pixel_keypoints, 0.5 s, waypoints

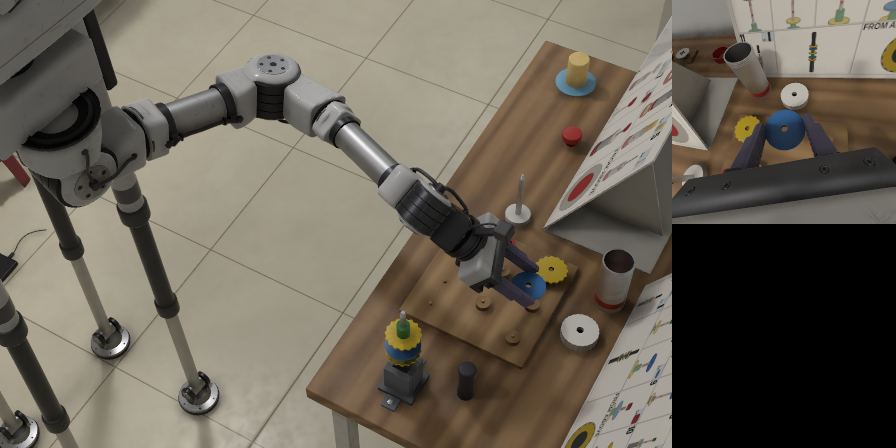R 299 93 1732, 76 52 40, -23 78 -58, 52. Camera 1528, -5 -61 -79

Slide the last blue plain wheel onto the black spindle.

R542504426607548425595602426
